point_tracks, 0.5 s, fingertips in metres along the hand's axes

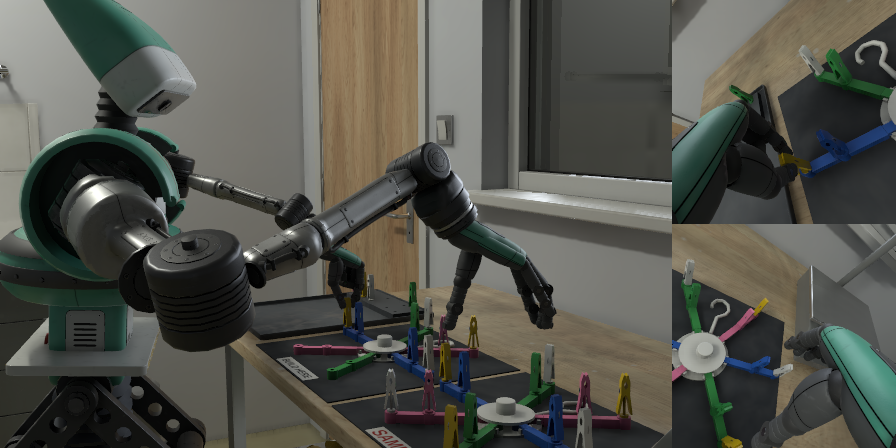R 204 122 1018, 2 99 13, 99 -3 14, 96, tips 15 -12 123, 21 106 124, 4 106 125, -13 107 122, -28 104 102. L 24 161 1631, 4 99 15, -88 11 -46, 0, tips 14 -37 123, 16 -57 125, 6 -45 63, -10 -42 56, -22 -42 51. Base. Camera 441, -2 -99 -13
0: (494.3, 225.4, 1.003)
1: (449.7, 320.1, 1.010)
2: (536.4, 315.6, 1.026)
3 thumb: (0.015, -0.012, 0.123)
4 index: (0.021, 0.106, 0.124)
5 middle: (0.004, 0.106, 0.125)
6 ring: (-0.013, 0.107, 0.122)
7 little: (-0.028, 0.104, 0.102)
10: (344.2, 243.9, 1.612)
11: (342.2, 301.8, 1.626)
12: (350.7, 300.4, 1.635)
13 thumb: (0.014, -0.037, 0.123)
14 index: (0.016, -0.057, 0.125)
15 middle: (0.006, -0.045, 0.063)
16 ring: (-0.010, -0.042, 0.056)
17 little: (-0.022, -0.042, 0.051)
base: (0.000, 0.000, 0.000)

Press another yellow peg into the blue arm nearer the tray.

0: (494.7, 225.0, 1.004)
1: (450.0, 319.7, 1.011)
2: (536.7, 315.2, 1.027)
10: (345.2, 242.6, 1.614)
11: (343.1, 300.5, 1.628)
12: (351.7, 299.1, 1.637)
13 thumb: (0.017, -0.059, 0.115)
14 index: (0.020, -0.035, 0.115)
16 ring: (-0.010, -0.043, 0.056)
